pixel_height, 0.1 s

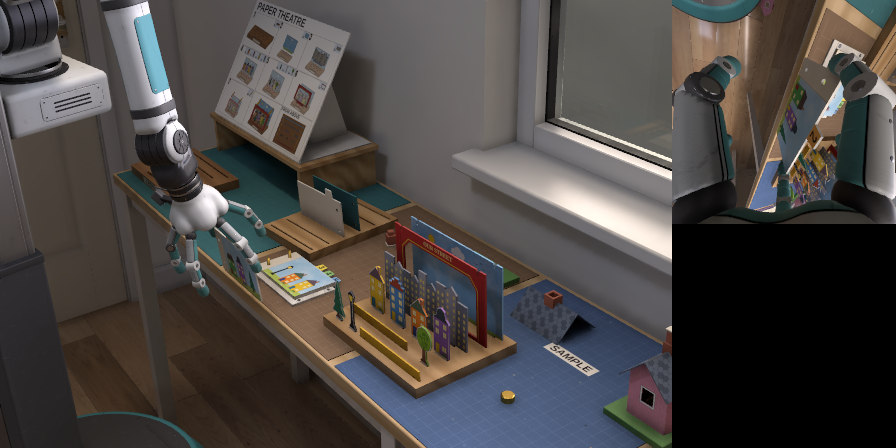R -246 812 1513, 27 95 18, 96 -26 -9, 150, tips 0 -83 147, 81 -27 146, 48 67 147, -50 68 146, -79 -25 146. Base. Camera 929, -2 45 89, 100 5 0

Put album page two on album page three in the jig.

R225276074500500500485t500500500i484510503m500500500r513488503l500500500 B500500500
